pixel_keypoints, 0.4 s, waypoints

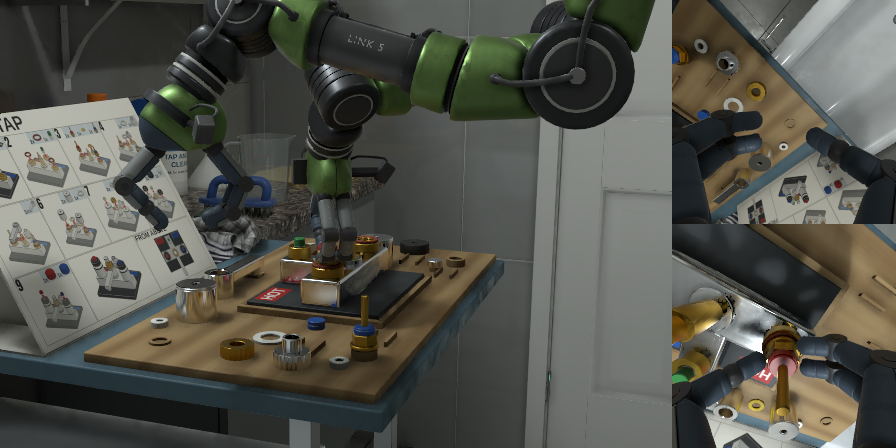R -10 47 1216, 0 98 20, 25 19 -95, 27, tips 0 -24 128, 12 19 130, -12 21 130. L -160 5 1013, 0 98 20, -94 7 -33, 38, tips 0 28 129, 12 -27 131, -12 -27 131. Base. Camera 379, 0 -98 -21

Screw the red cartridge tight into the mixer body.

R491415500475550487507554515t500504501i500498501m500498501 L347339501322509500379503501t500500500i500500500m500499500 B500501500
